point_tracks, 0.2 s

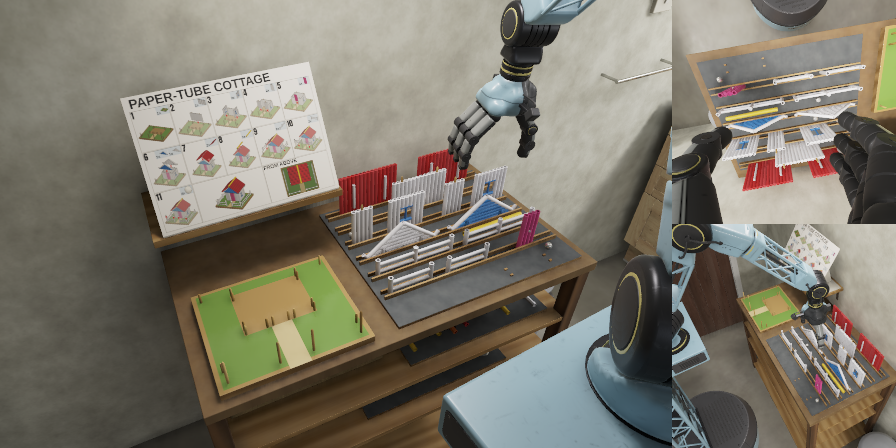R 346 -163 1107, -6 76 65, -98 9 -19, 133, tips 0 -80 176, 30 76 178, 0 76 178, -30 76 178. Base. Camera 870, -3 -79 -62
0: (505.5, 100.2, 1.029)
1: (521.7, 147.8, 1.121)
2: (458.5, 152.0, 1.092)
3: (0.000, -0.080, 0.176)
4: (0.030, 0.076, 0.178)
5: (0.000, 0.076, 0.178)
6: (-0.030, 0.076, 0.178)
base: (0.000, 0.000, 0.000)

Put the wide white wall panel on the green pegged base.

0: (498.2, 106.3, 1.055)
1: (510.3, 154.7, 1.144)
2: (451.7, 151.1, 1.130)
3: (0.000, -0.073, 0.176)
4: (0.030, 0.067, 0.178)
5: (0.000, 0.067, 0.178)
6: (-0.030, 0.067, 0.178)
